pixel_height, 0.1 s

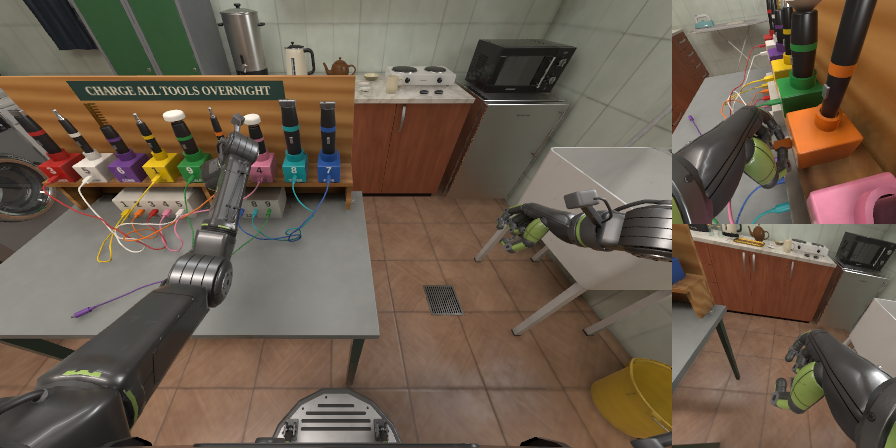R 372 390 338, -43 89 16, 27 -4 96, 16, tips 17 25 107, 17 69 108, 7 43 74, -10 40 66, -21 39 59. L -339 406 582, -8 86 50, 99 3 10, 2, tips 15 -38 105, 18 -63 108, 7 -45 63, -10 -42 56, -22 -41 51. Base. Head 0 46. Camera 556, 0 72 70, 100 0 0

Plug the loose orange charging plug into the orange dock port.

R497235167500500500500t499500500i500500500m500500500r500500500l500500500 L227179150500498500498t508473478i507529477m500501501r500500500l500500500 B500500500 E499500
